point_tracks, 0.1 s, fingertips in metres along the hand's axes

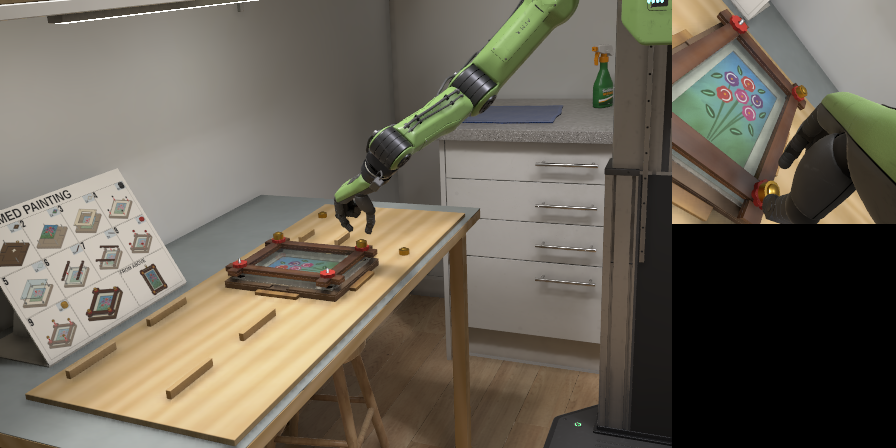R 48 7 1728, 19 83 53, -88 -10 46, 17, tips 15 23 124, 15 67 125, 6 43 73, -10 40 65. Base. Camera 648, -7 -95 -30
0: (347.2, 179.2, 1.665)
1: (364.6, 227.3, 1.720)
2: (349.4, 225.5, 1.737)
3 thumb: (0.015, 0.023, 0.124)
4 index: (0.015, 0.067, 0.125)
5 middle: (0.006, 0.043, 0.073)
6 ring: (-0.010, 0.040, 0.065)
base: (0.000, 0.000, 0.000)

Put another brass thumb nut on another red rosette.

0: (351.1, 180.9, 1.654)
1: (365.2, 228.1, 1.716)
2: (352.7, 227.4, 1.726)
3 thumb: (0.015, 0.027, 0.123)
4 index: (0.015, 0.066, 0.124)
